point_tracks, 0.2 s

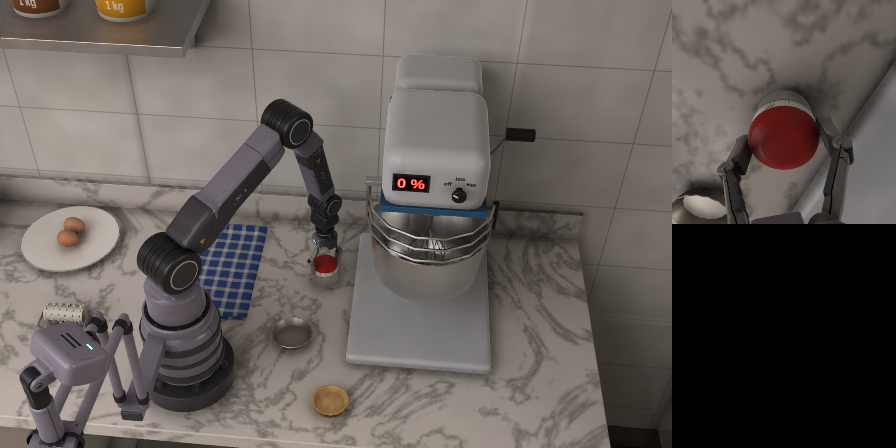R -27 98 2076, -1 75 66, 85 -35 40, 61. Camera 2403, 0 -75 -66
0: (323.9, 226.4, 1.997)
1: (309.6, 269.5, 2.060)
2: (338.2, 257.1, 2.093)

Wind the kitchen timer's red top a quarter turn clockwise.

0: (323.9, 226.2, 1.996)
1: (306.8, 270.1, 2.058)
2: (340.9, 256.2, 2.094)
